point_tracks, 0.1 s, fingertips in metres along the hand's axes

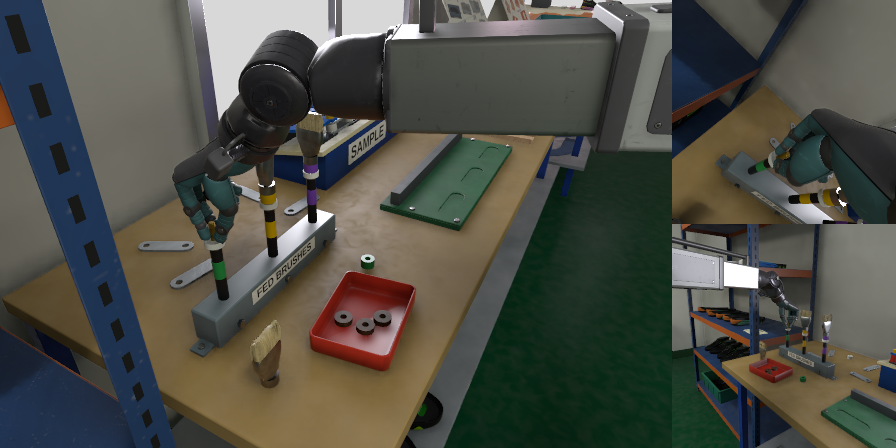R -149 9 591, 2 82 57, -87 -26 41, 0, tips 14 41 122, 21 59 122, 4 53 122, -9 32 79, -18 32 71. Camera 480, 0 -85 -53
0: (196.3, 140.8, 0.523)
1: (220.2, 232.7, 0.586)
2: (207.8, 228.3, 0.595)
3 thumb: (0.014, 0.041, 0.122)
4 index: (0.021, 0.059, 0.122)
5 middle: (0.004, 0.053, 0.122)
6 ring: (-0.009, 0.032, 0.079)
7 little: (-0.018, 0.032, 0.071)

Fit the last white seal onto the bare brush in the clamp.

0: (196.8, 149.4, 0.529)
1: (222.1, 239.2, 0.593)
2: (208.9, 234.6, 0.602)
3 thumb: (0.015, 0.038, 0.120)
4 index: (0.021, 0.051, 0.120)
5 middle: (0.004, 0.059, 0.125)
6 ring: (-0.009, 0.031, 0.078)
